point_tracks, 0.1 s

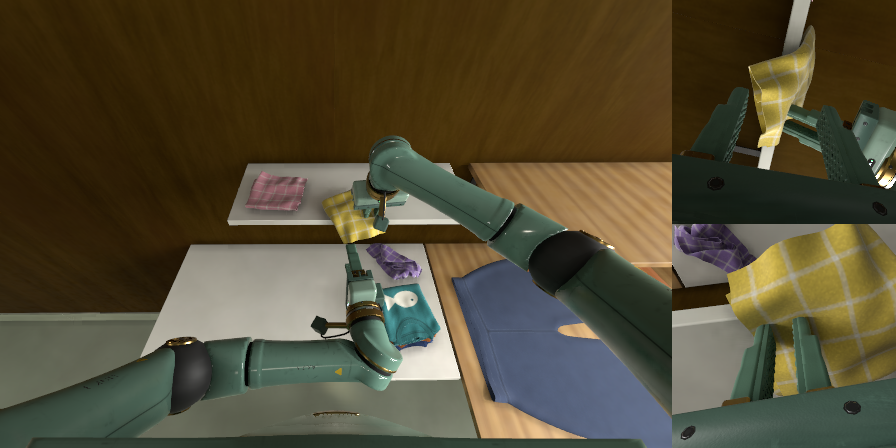R 87 -29 655, -4 37 93, -99 10 -9, 16. L 32 78 587, -14 -68 72, 0 -73 -68, 54. Base. Head 0 48. Camera 1644, 0 -67 -74
0: (380.5, 187.0, 0.544)
1: (377.6, 210.5, 0.657)
2: (363.4, 211.8, 0.654)
10: (361.2, 308.0, 0.500)
11: (350.5, 247.1, 0.561)
12: (349.1, 268.8, 0.612)
base: (0.000, 0.000, 0.000)
head: (0.002, 0.836)

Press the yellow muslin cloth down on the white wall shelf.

0: (380.2, 188.7, 0.548)
1: (377.8, 212.1, 0.660)
2: (363.6, 213.5, 0.657)
10: (362.1, 306.6, 0.506)
11: (350.9, 245.3, 0.564)
12: (349.4, 268.4, 0.619)
